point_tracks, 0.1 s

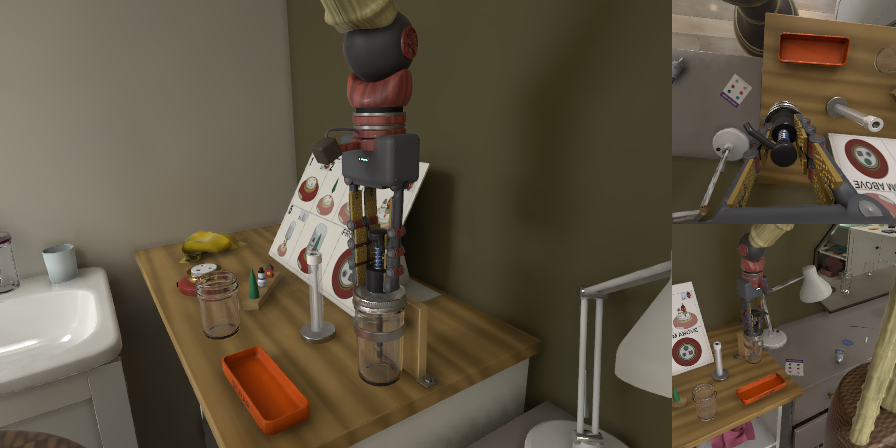R 57 62 575, 2 96 27, -63 -20 75, 33. Camera 382, -3 -96 -28
0: (378.2, 180.5, 0.542)
1: (392.4, 276.1, 0.554)
2: (364.1, 264.8, 0.595)

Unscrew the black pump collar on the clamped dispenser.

0: (379.3, 180.0, 0.543)
1: (386.6, 270.3, 0.573)
2: (371.6, 268.6, 0.580)
